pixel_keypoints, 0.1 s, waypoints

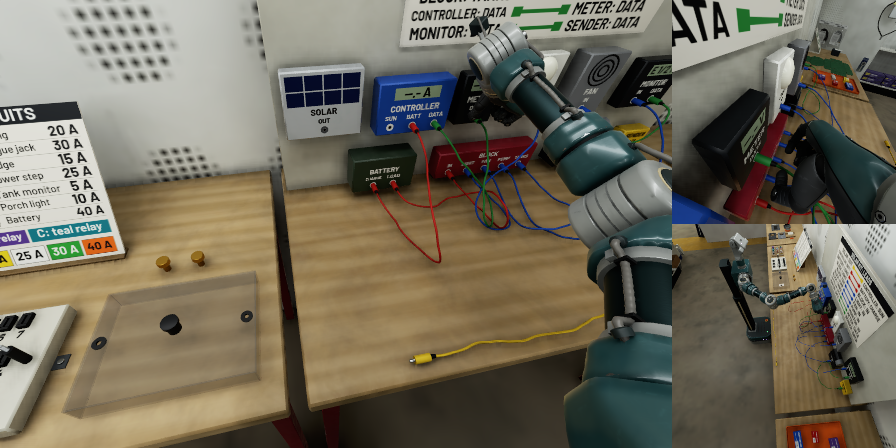R 353 -250 687, -8 32 94, 98 -14 13, 14, tips 16 27 106, 17 69 107, 7 44 68, -10 41 61, -22 40 54. Base. Head -12 45. Camera 517, 0 -70 -71

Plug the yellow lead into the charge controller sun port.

R730307333672373361690370364t499499500i500500500m499500505r500499504l500500505 B500500499 E500499
